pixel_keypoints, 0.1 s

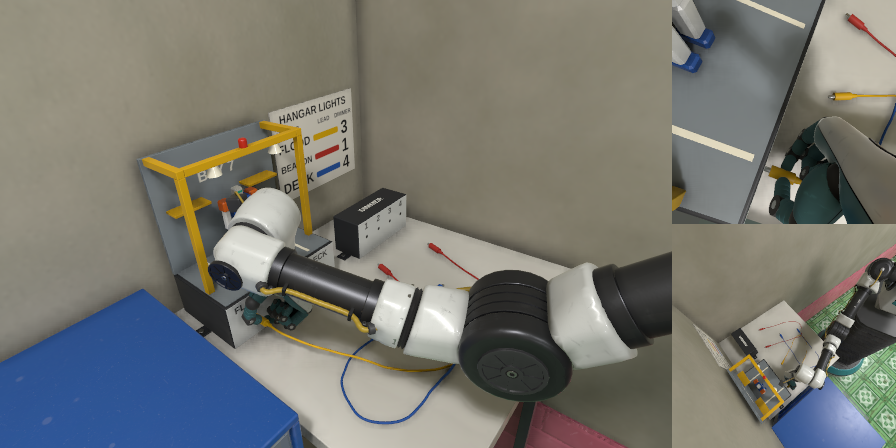R -122 166 669, -48 83 28, 67 14 73, 1, tips 17 35 106, 19 56 108, 7 45 63, -10 43 55, -22 42 50. Base. Camera 497, -7 -87 -48

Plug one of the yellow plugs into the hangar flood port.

R456562504419649507427648501t501507496i501493497m500500500r500500501l500500500 B500500500
